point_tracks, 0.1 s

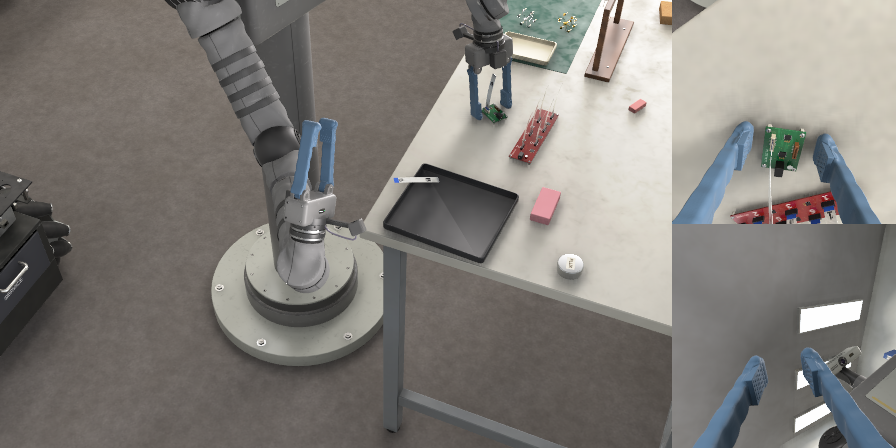R -28 -162 1613, 12 -96 -27, 53 -17 83, 36. L 353 -268 2154, 13 80 59, 89 -36 29, 63. Camera 2217, -4 -68 -73
0: (310.6, 195.9, 1.645)
1: (309.4, 129.4, 1.589)
2: (327.4, 126.6, 1.636)
10: (488.3, 57.6, 2.083)
11: (505.6, 99.3, 2.166)
12: (474.8, 111.2, 2.141)

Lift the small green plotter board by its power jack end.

0: (310.6, 195.9, 1.645)
1: (309.5, 129.4, 1.589)
2: (327.5, 126.6, 1.636)
10: (488.5, 57.8, 2.085)
11: (503.9, 100.2, 2.166)
12: (476.9, 110.7, 2.144)
